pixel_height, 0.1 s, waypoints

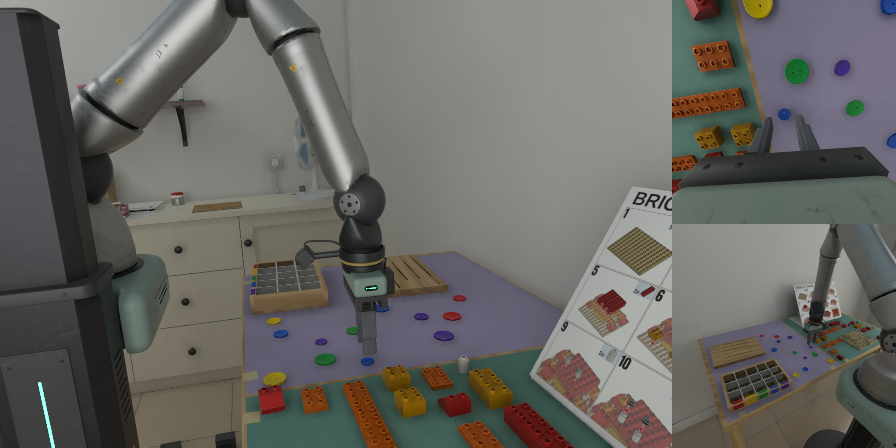R 29 330 665, 0 100 0, -14 0 99, 32. Base. Camera 369, -1 21 98, 100 6 0

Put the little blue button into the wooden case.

R366350021500500500500 B499500500
